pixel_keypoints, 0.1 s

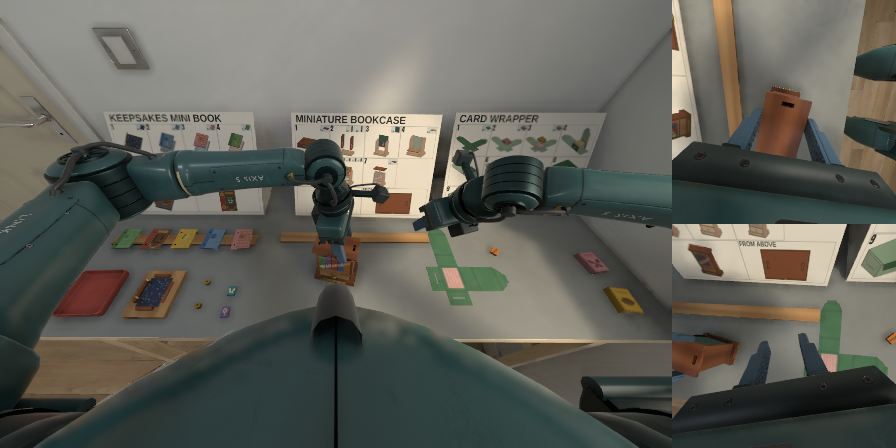R 204 -2 496, -13 24 96, 96 -21 18, 40. L 18 45 500, 17 66 73, -22 75 -62, 59. Base. Head 0 50. Camera 542, 0 -65 -76

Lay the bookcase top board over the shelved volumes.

L498474509503551512510512503 B500500500
